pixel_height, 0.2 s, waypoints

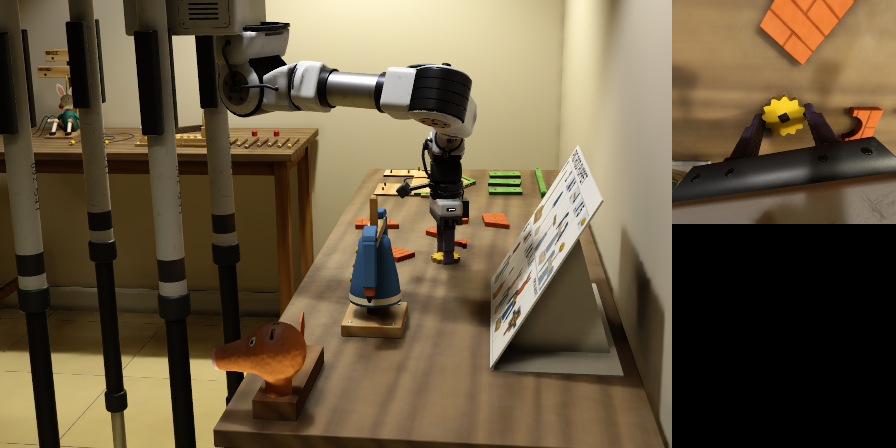R 209 579 1898, 0 100 -1, -8 1 100, 56. Base. Camera 594, -1 26 97, 100 2 0

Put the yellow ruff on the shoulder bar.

R444246029500500500497 B500500500
